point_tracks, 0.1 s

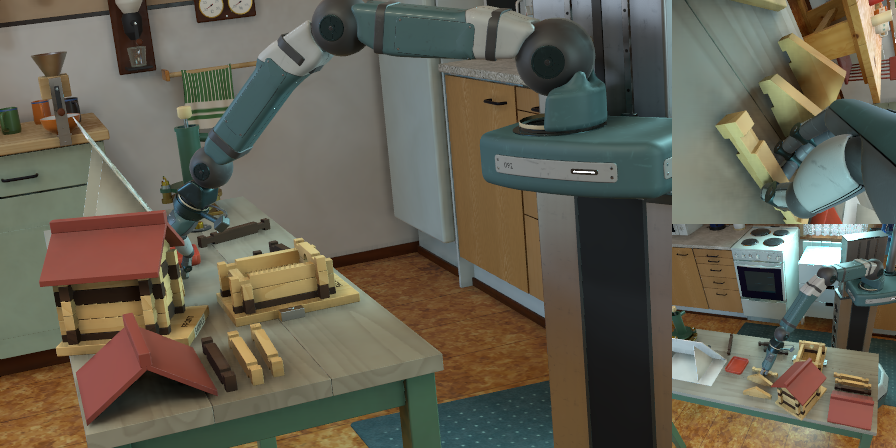R -296 95 1918, 13 76 64, -96 26 -11, 12, tips 15 34 124, 24 61 125, 6 61 125. Base. Camera 550, -11 -96 -24
0: (160.1, 225.5, 1.841)
1: (184.0, 272.1, 1.920)
2: (167.1, 276.7, 1.916)
3: (0.015, 0.034, 0.124)
4: (0.024, 0.061, 0.125)
5: (0.006, 0.061, 0.125)
base: (0.000, 0.000, 0.000)

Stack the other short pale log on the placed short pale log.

0: (158.2, 206.7, 1.829)
1: (178.8, 255.3, 1.907)
2: (168.2, 258.1, 1.905)
3: (0.016, 0.044, 0.121)
4: (0.023, 0.055, 0.124)
5: (0.006, 0.057, 0.124)
